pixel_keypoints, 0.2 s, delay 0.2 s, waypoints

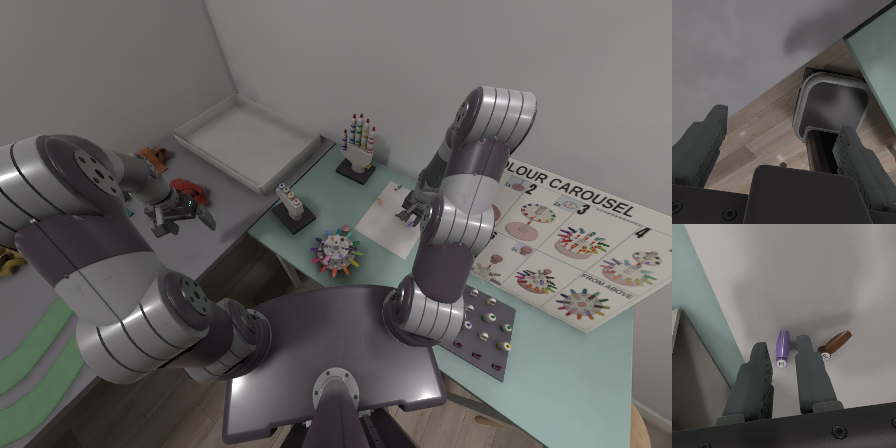R 273 -14 807, 4 47 88, -77 -54 33, 23. L -409 8 643, 0 50 87, 99 -12 7, 94. Base. Camera 743, 0 -50 -86

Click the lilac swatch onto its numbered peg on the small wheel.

R593461534585497526577484530 L332465501378498500337505500 B500500500
